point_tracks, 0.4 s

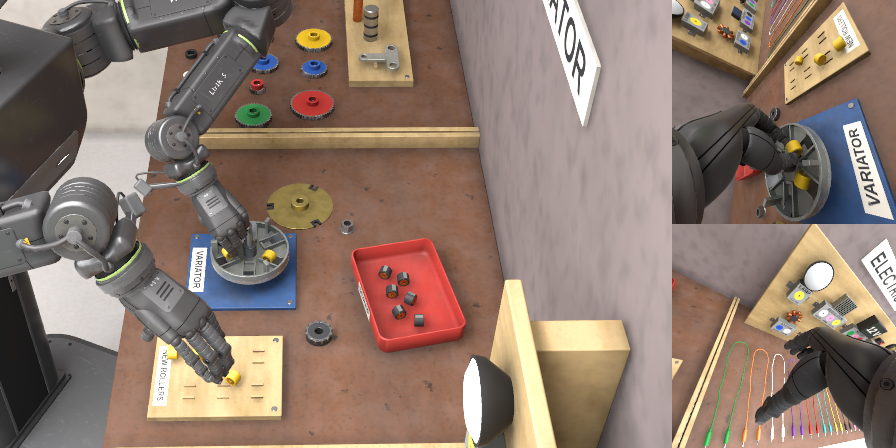R -168 139 1133, -2 71 70, 92 28 -27, 81, tips 13 -10 103, 18 89 104, 3 90 105, -11 90 102, -24 88 86. L -168 38 1613, 23 58 78, -53 -60 60, 4, tips 13 -26 104, 14 -49 105, 6 -38 53, -8 -36 47, -18 -35 43. Base. Camera 1235, 1 -71 -70
0: (175.4, 274.1, 1.049)
1: (146.4, 332.9, 1.146)
2: (225.6, 361.1, 1.119)
3: (0.013, -0.010, 0.103)
4: (0.018, 0.089, 0.104)
5: (0.003, 0.090, 0.105)
6: (-0.011, 0.090, 0.102)
7: (-0.024, 0.088, 0.086)
10: (204.9, 202.0, 1.519)
11: (226.1, 242.0, 1.620)
12: (233.2, 251.4, 1.606)
13: (0.013, -0.026, 0.104)
14: (0.014, -0.049, 0.105)
15: (0.006, -0.038, 0.053)
16: (-0.008, -0.036, 0.047)
17: (-0.018, -0.035, 0.043)
base: (0.000, 0.000, 0.000)

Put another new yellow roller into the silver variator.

0: (175.3, 274.1, 1.049)
1: (146.3, 332.9, 1.146)
2: (225.5, 361.0, 1.119)
10: (205.5, 206.9, 1.526)
11: (227.3, 247.5, 1.626)
12: (233.2, 255.1, 1.614)
13: (0.014, -0.038, 0.100)
14: (0.015, -0.037, 0.101)
16: (-0.008, -0.035, 0.047)
17: (-0.018, -0.035, 0.042)
